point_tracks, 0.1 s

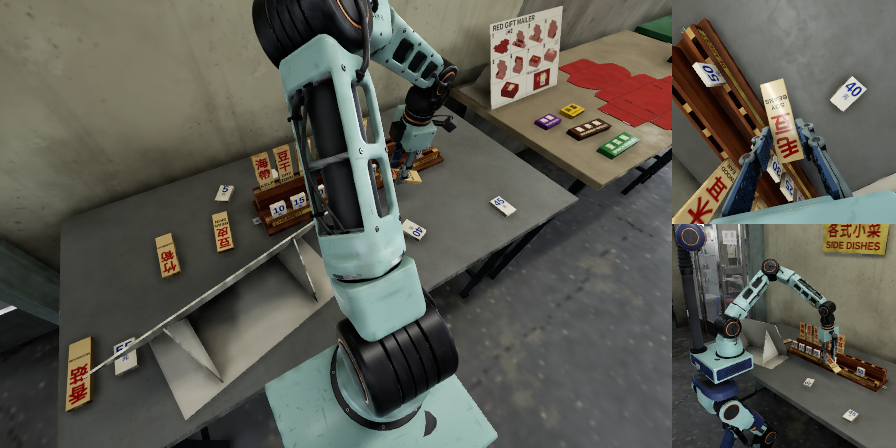R 171 -148 795, -5 50 86, 25 85 -47, 41. Base. Camera 1460, 0 -60 -80
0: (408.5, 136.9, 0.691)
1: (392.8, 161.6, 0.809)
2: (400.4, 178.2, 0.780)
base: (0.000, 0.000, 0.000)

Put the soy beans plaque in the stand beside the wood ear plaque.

0: (418.5, 121.1, 0.678)
1: (392.2, 145.0, 0.792)
2: (393.3, 159.5, 0.770)
